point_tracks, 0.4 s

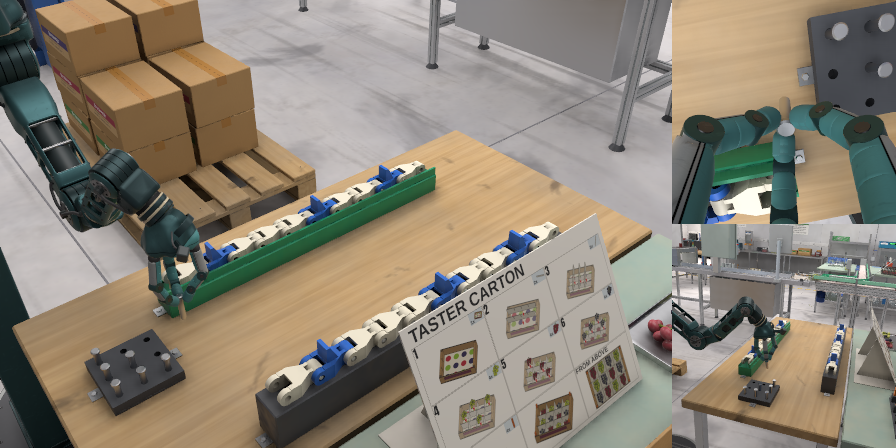R -276 125 1213, 6 91 42, -100 3 7, 10, tips 0 -12 151, 12 7 152, -12 7 152. Base. Camera 921, -4 -80 -59
0: (167.7, 232.7, 1.162)
1: (187.1, 293.7, 1.212)
2: (170.6, 294.1, 1.214)
3: (0.000, -0.012, 0.151)
4: (0.012, 0.007, 0.152)
5: (-0.012, 0.007, 0.152)
base: (0.000, 0.000, 0.000)

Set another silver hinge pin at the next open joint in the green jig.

0: (207.8, 189.2, 1.252)
1: (223.5, 252.6, 1.270)
2: (212.7, 254.1, 1.269)
3: (0.000, -0.001, 0.146)
4: (-0.003, -0.002, 0.142)
5: (0.003, -0.002, 0.144)
